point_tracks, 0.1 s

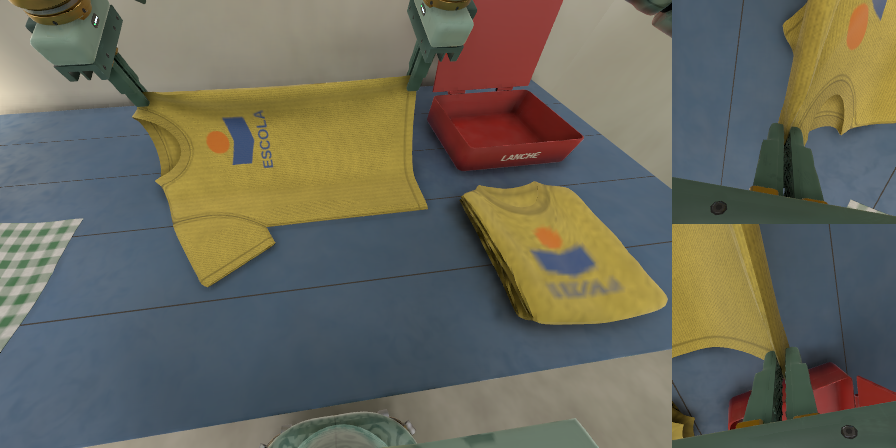R 135 -251 426, -4 34 94, -13 -93 33, 5. L -317 -207 392, -3 33 94, 12 94 -32, 4. Base. Head -7 54. Camera 351, 0 -58 -81
0: (444.2, -4.5, 0.313)
1: (414.1, 84.5, 0.422)
2: (410.7, 73.7, 0.430)
10: (61.3, 7.5, 0.279)
11: (136.7, 100.0, 0.389)
12: (138.8, 88.7, 0.396)
base: (0.000, 0.000, 0.000)
head: (-0.120, 0.949)

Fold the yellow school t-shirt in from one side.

0: (455.9, -38.0, 0.285)
1: (419.2, 63.6, 0.397)
2: (415.6, 50.9, 0.404)
10: (31.5, -28.3, 0.251)
11: (123.3, 77.2, 0.364)
12: (124.7, 66.3, 0.369)
head: (-0.119, 0.946)
